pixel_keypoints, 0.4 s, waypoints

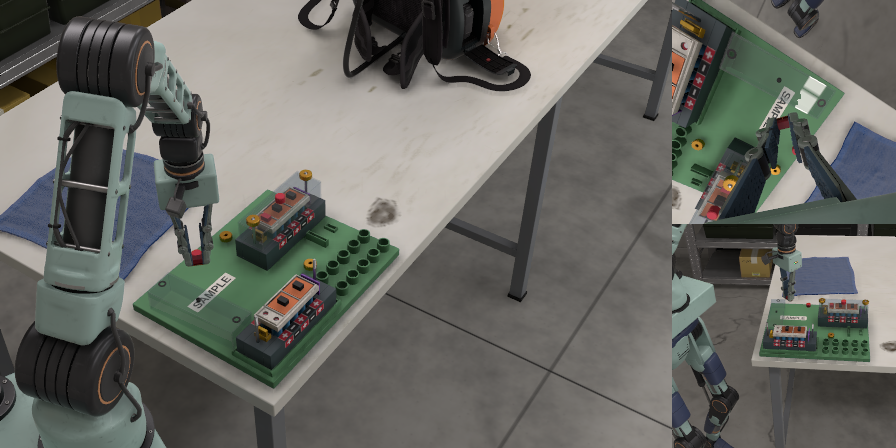R -237 47 1589, 0 75 66, -98 13 -15, 16. Base. Camera 2066, 0 -75 -66

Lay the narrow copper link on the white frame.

R395493464410578462392572469 B500500500
